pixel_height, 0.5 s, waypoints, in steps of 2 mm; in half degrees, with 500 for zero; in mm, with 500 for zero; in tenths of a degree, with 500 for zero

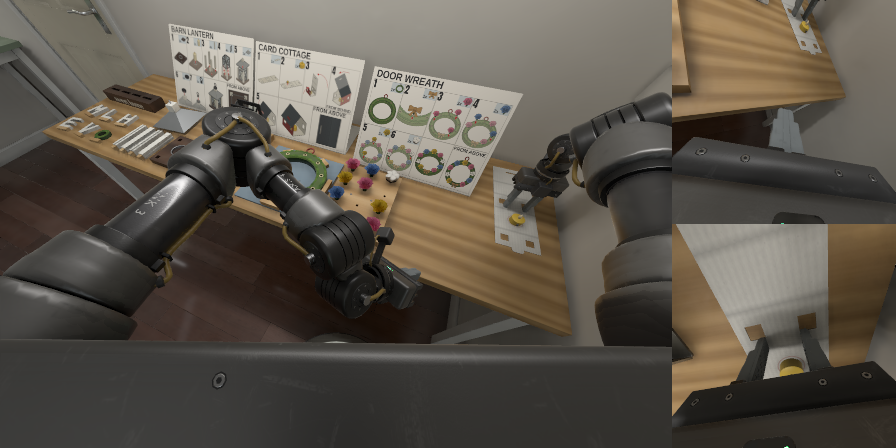R 573 558 444, -3 100 -9, 94 0 -34, 45. L 169 467 180, 74 59 32, 59 -34 -73, 0. Base. Camera 1352, 0 83 56, 100 0 0

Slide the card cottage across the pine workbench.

R514217396495499502497 L412273443500500500500 B500500500
